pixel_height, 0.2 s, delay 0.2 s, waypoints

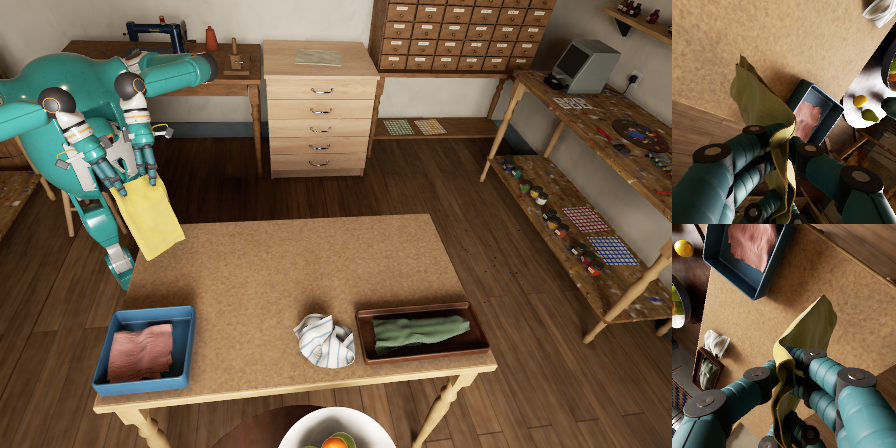R -505 673 792, 44 87 -23, -59 47 66, 0, tips 0 -7 146, 12 6 148, -12 5 147. L -446 674 843, 16 87 -47, 59 -47 -66, 0, tips 0 7 146, 12 -4 147, -12 -5 148. Base. Camera 1000, 5 69 72, 100 -7 0

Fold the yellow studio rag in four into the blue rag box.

R120190326500500500500t500524486i500481490m500483492 L151179325500500500501t500476486i500519490m500519491 B529431554
